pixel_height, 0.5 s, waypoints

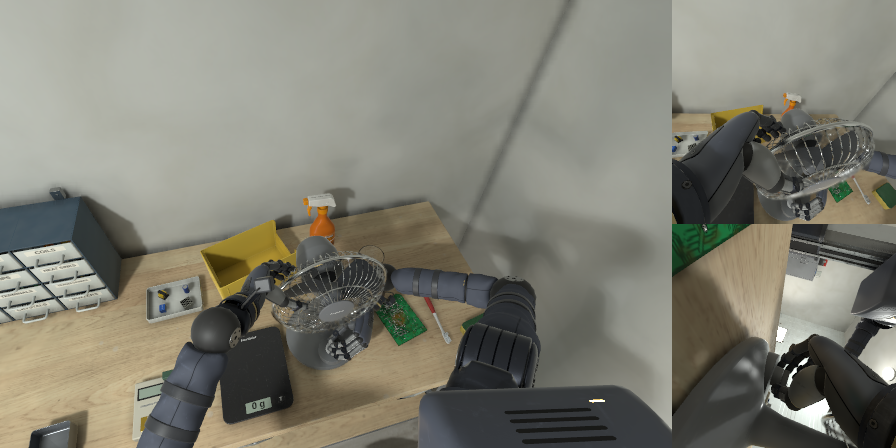R 31 953 416, -85 46 -25, 28 0 -96, 24, tips 16 28 124, 22 66 125, 4 67 125, -12 60 122, -28 63 109. L -59 674 417, 69 67 28, 37 0 -93, 76, tips 15 -2 125, 21 -92 126, 4 -92 125, -13 -93 121, -28 -91 108. Camera 1006, 3 75 66, 100 -4 0

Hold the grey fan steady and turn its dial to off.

R333344053500501500485t500534486i498479492m500489496r500500500l500500500 L295285332500499500486t503487500i500502501m500505500r500502500
